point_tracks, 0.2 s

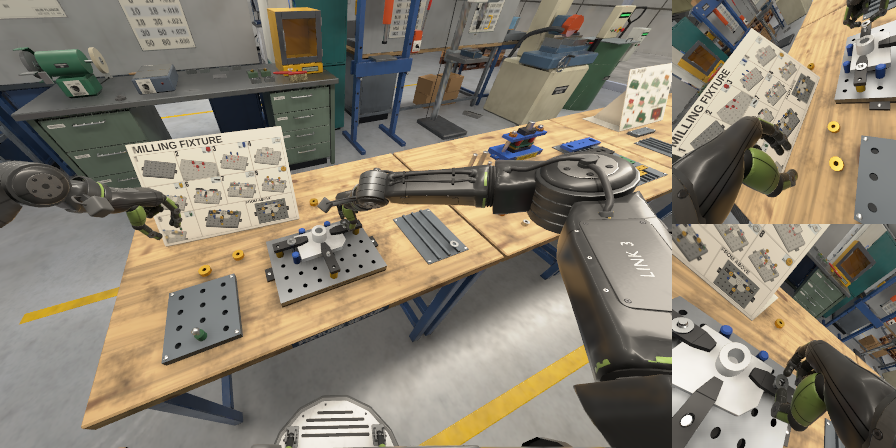R 27 -4 678, 1 69 73, -36 -68 64, 10, tips 17 29 107, 18 63 108, 6 45 64, -10 42 58, -22 41 52. L -409 11 555, 0 70 72, -40 66 -64, 29, tips 15 -25 124, 23 -69 125, 6 -69 126, -10 -40 66, -21 -39 60. Base. Head -1 46. Camera 570, 0 -69 -72
0: (345.4, 189.3, 0.591)
1: (346.3, 225.2, 0.668)
2: (342.4, 218.3, 0.688)
3: (0.017, 0.029, 0.107)
4: (0.018, 0.063, 0.108)
5: (0.006, 0.045, 0.064)
6: (-0.010, 0.042, 0.058)
7: (-0.022, 0.041, 0.052)
10: (133.3, 187.0, 0.469)
11: (155.5, 234.5, 0.539)
12: (173.4, 220.7, 0.571)
13: (0.015, -0.025, 0.124)
14: (0.023, -0.069, 0.125)
15: (0.006, -0.069, 0.126)
16: (-0.010, -0.040, 0.066)
17: (-0.021, -0.039, 0.060)
base: (0.000, 0.000, 0.000)
head: (-0.018, 0.804)

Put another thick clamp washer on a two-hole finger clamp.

0: (345.3, 190.6, 0.593)
1: (345.5, 225.0, 0.674)
2: (342.9, 220.4, 0.687)
3: (0.017, 0.031, 0.105)
4: (0.018, 0.058, 0.106)
6: (-0.011, 0.042, 0.058)
7: (-0.021, 0.041, 0.052)
10: (133.3, 187.0, 0.469)
11: (155.5, 234.5, 0.539)
12: (173.3, 220.8, 0.571)
15: (0.006, -0.069, 0.125)
